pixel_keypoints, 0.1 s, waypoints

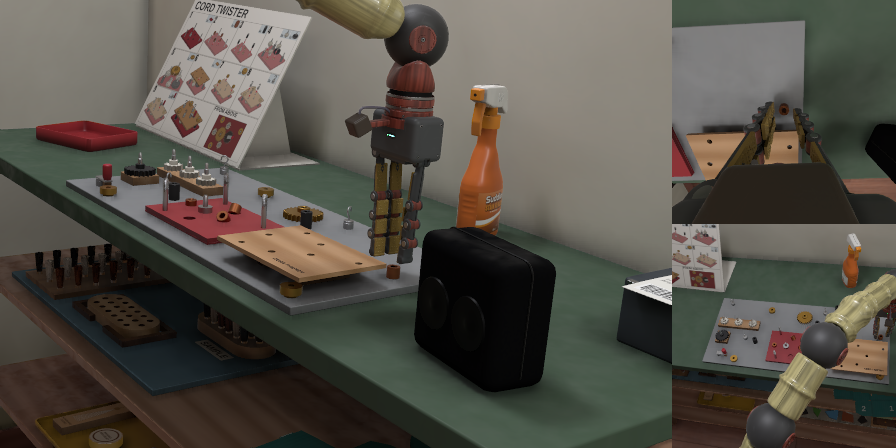R 80 27 1353, -8 96 26, 59 25 -77, 30. Base. Camera 435, 7 -96 -26

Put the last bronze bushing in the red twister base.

R567400501546522500570537501 B499501500
